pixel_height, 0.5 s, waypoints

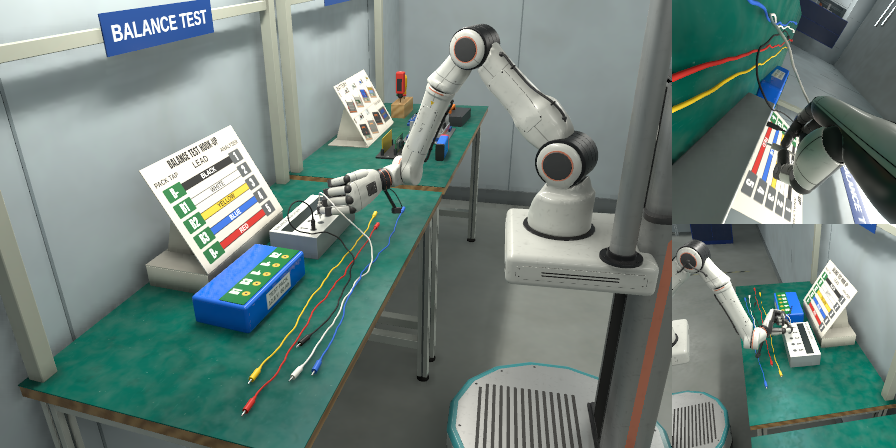R -87 635 1517, -96 21 17, -19 -8 -98, 0, tips 24 53 154, 26 77 157, 9 64 89, -14 61 80, -31 59 72. Base. Camera 756, -2 42 91, 100 5 0

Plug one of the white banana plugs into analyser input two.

R316210106500500500501t502514494i503486492m500500500r499500500l501500500
